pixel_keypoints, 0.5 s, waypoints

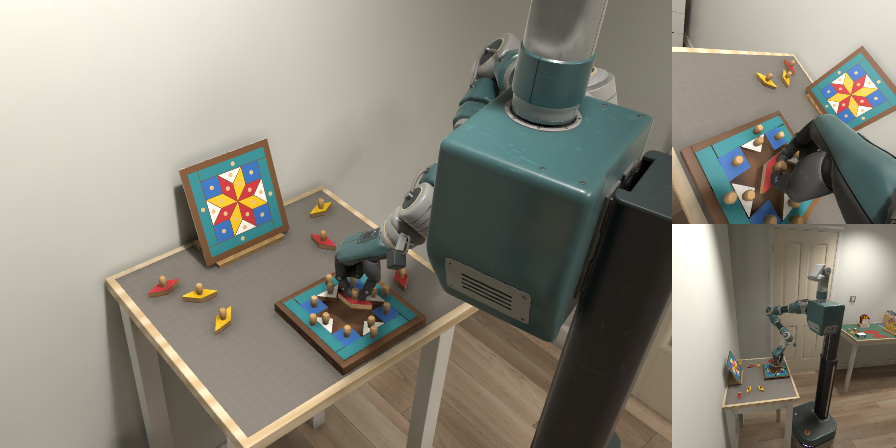R 34 118 1230, -4 79 61, -93 -25 26, 2, tips 15 34 124, 16 58 126, 7 44 65, -10 42 57, -22 41 52. Camera 923, 3 -80 -61

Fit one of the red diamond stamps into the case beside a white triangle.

R535522508535603508526599508t501509498i501491497m500500500r500500500l500500500
